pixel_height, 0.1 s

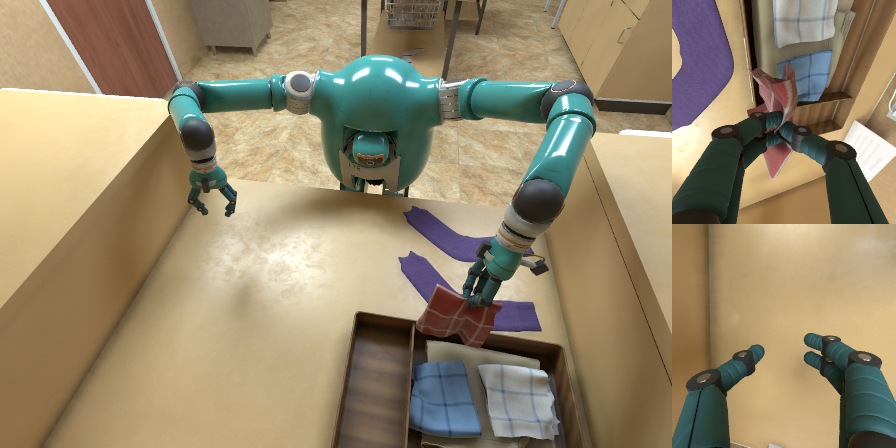R -362 692 643, -11 99 -6, 98 12 13, 43, tips 0 -31 146, 12 30 147, -12 30 147. L 243 645 330, -29 92 -28, -20 -34 -92, 0, tips 0 4 142, 12 -7 145, -12 -7 145. Base. Camera 878, -4 77 64, 100 5 0

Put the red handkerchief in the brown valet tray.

R215209185500500500501t500500500i500500500m500500500 L481306231501494503500t500486492i500514494m500513494 B500500500
